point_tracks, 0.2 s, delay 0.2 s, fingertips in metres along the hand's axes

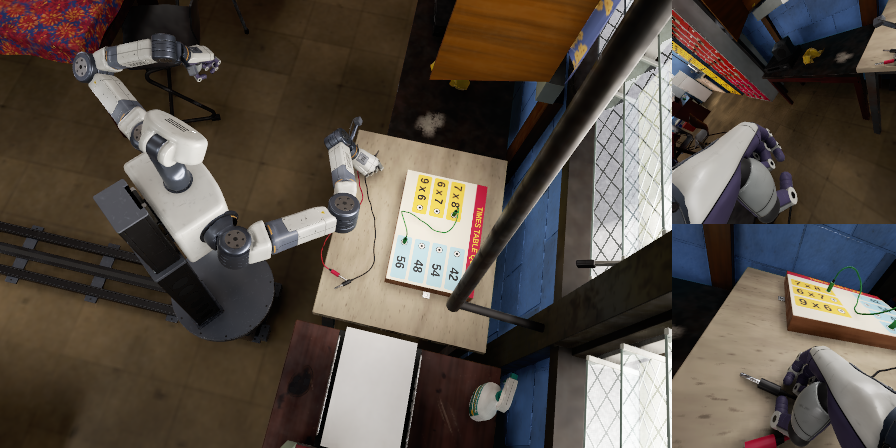R 130 -222 1936, 15 11 98, 84 51 -19, 7, tips 18 31 107, 18 63 108, 6 43 74, -10 40 66, -21 39 60. L -425 -494 1716, -3 40 92, -71 64 -30, 7, tips 17 -31 106, 18 -63 108, 6 -43 74, -10 -41 66, -22 -39 60. Base. Camera 1682, 3 -40 -92
0: (366.7, 156.5, 1.818)
1: (366.6, 162.3, 1.939)
2: (372.7, 165.8, 1.934)
3 thumb: (0.018, 0.031, 0.107)
4 index: (0.018, 0.063, 0.108)
5 middle: (0.006, 0.043, 0.074)
6 ring: (-0.010, 0.040, 0.066)
7 little: (-0.021, 0.039, 0.060)
10: (199.6, 49.2, 1.606)
11: (204.2, 77.0, 1.712)
12: (210.5, 72.5, 1.720)
13 thumb: (0.017, -0.031, 0.106)
14 index: (0.018, -0.063, 0.108)
15 middle: (0.006, -0.043, 0.074)
16 ring: (-0.010, -0.041, 0.066)
17 little: (-0.022, -0.039, 0.060)
base: (0.000, 0.000, 0.000)

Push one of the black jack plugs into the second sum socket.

0: (366.6, 157.1, 1.822)
1: (366.6, 163.0, 1.943)
2: (372.4, 166.3, 1.938)
3 thumb: (0.018, 0.033, 0.106)
4 index: (0.018, 0.061, 0.107)
5 middle: (0.006, 0.044, 0.074)
7 little: (-0.021, 0.039, 0.059)
10: (199.6, 49.2, 1.606)
11: (204.1, 77.0, 1.712)
12: (210.5, 72.5, 1.720)
14 index: (0.017, -0.063, 0.108)
15 middle: (0.006, -0.044, 0.074)
17 little: (-0.021, -0.039, 0.060)
